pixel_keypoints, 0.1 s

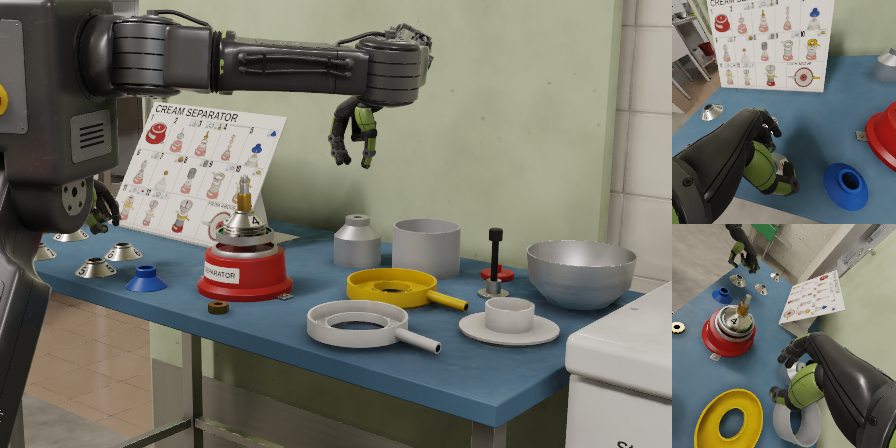R 32 -113 1792, -1 98 21, -69 -16 70, 38, tips 15 20 124, 24 74 125, 6 73 125, -10 40 66, -21 39 59. L -415 13 1915, 46 88 12, -17 21 -96, 27, tips 16 -17 107, 16 -76 107, 7 -43 74, -10 -40 66, -21 -39 60. Base. Camera 524, 1 -98 -22

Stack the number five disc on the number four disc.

R518298500530405499505398501t501499499i500500500m500500500r500500500l500500500 L232441507259529509267522506t500499500i500500500m500500499r500500499l501500499 B500500500
